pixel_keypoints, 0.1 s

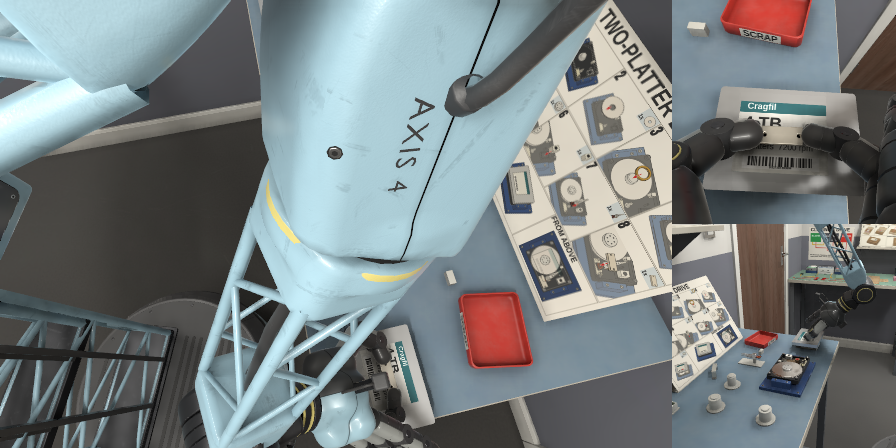R 84 232 564, 69 11 72, 23 90 -36, 34, tips 0 -31 159, 30 104 173, 0 26 161, -30 95 176. Camera 658, -1 -37 -93

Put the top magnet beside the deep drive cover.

R501751480549692488561759480t500494500i500508495m500507500r500511494
